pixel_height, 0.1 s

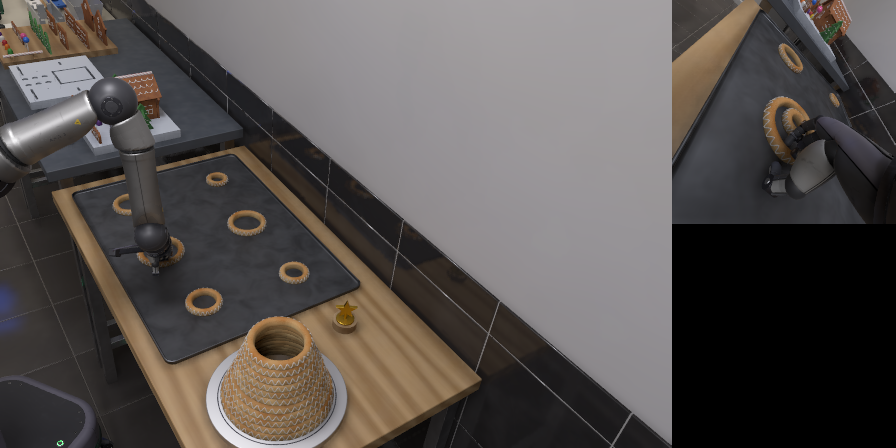R -347 1016 1137, -1 100 0, -8 0 100, 16, tips 14 19 91, 14 59 91, 6 37 62, -8 34 55. Base. Camera 1022, 5 60 80, 100 -9 0

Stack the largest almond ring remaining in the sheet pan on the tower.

R158268001500500500499t500500500i500499500m500500500r500500500 B500500500
